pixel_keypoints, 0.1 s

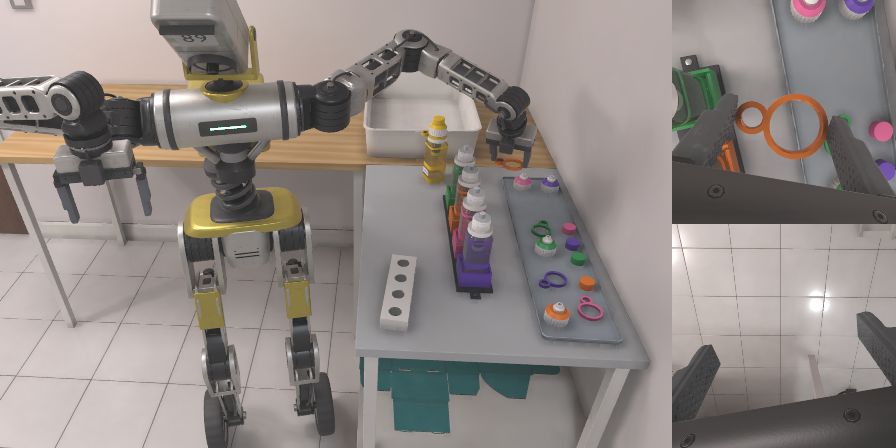R -385 -22 970, 2 81 58, 99 -11 12, 110. L 450 -168 1468, 23 51 83, 88 26 -40, 71. Base. Camera 903, -2 -81 -58

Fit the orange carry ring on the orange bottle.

R257386500 L662346474674396482641389474 B500500500
